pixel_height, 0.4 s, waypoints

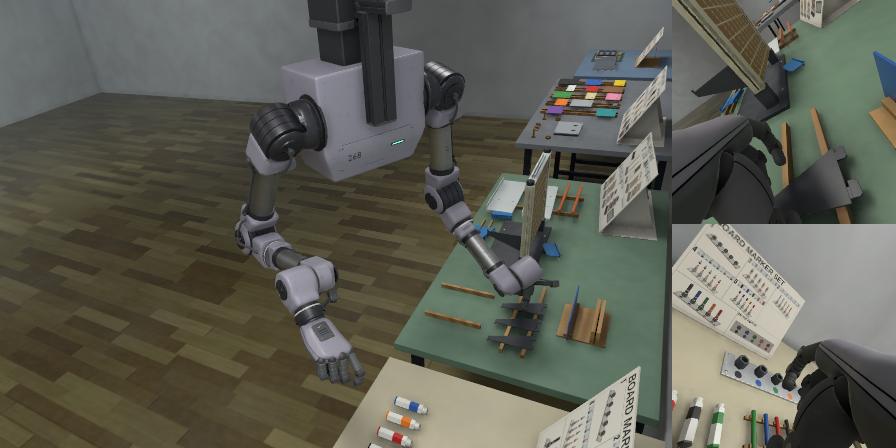R -72 799 764, 4 96 -28, 58 -25 -77, 29, tips 15 16 109, 24 77 109, 5 44 74, -11 40 66, -27 37 60. L 477 1065 1301, 1 100 4, -21 4 -98, 29, tips 16 -16 108, 24 -77 110, 5 -43 75, -11 -40 66, -27 -38 60. Base. Camera 1095, -5 49 87, 99 10 0

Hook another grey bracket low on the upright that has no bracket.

R341383296500500500499t500500500i500500501m500500500r500500500l500500500 L521308000500500500501t500500500m500500500r500500500l500500500 B500500500
